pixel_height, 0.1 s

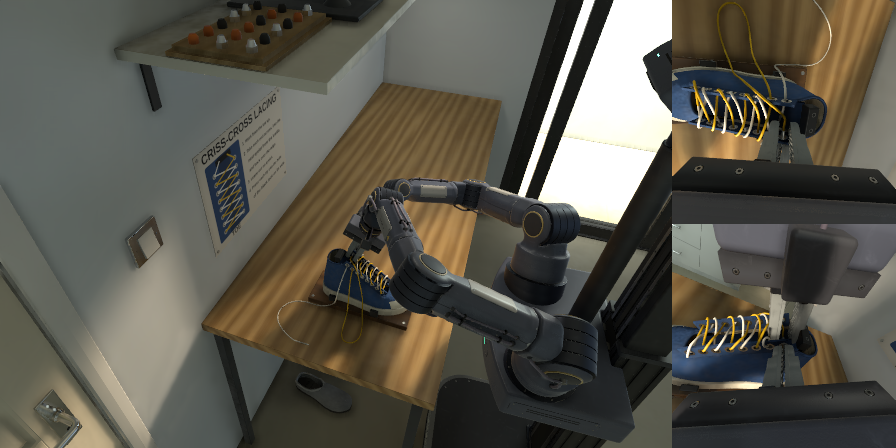R 62 882 922, -57 41 -71, -78 -56 29, 2. L 52 875 890, -34 93 13, -87 -36 33, 13. Base. Camera 1047, 0 65 76, 100 0 0

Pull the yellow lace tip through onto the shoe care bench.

R355247166500500500501 L352254173500500500500
